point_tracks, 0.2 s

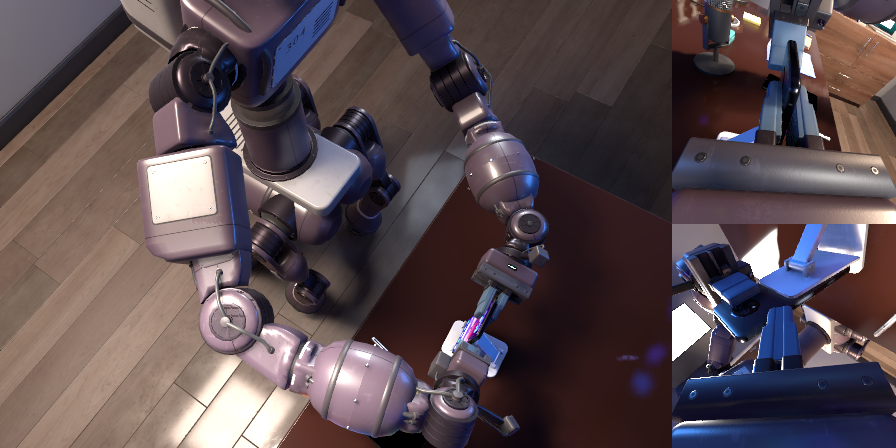R 221 215 1061, 33 -38 86, -38 78 49, 0. L 260 153 1092, -50 79 -35, -86 -49 11, 9. Camera 1217, -8 -45 -89
0: (454.4, 394.9, 0.957)
1: (469.5, 347.0, 1.056)
2: (463.7, 355.1, 1.066)
10: (513.5, 255.5, 1.134)
11: (478.4, 307.7, 1.093)
12: (493.3, 316.2, 1.090)

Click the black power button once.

0: (452.7, 396.3, 0.962)
1: (467.8, 348.5, 1.061)
2: (462.1, 356.6, 1.071)
10: (513.5, 255.6, 1.134)
11: (479.1, 308.1, 1.093)
12: (492.6, 315.8, 1.090)
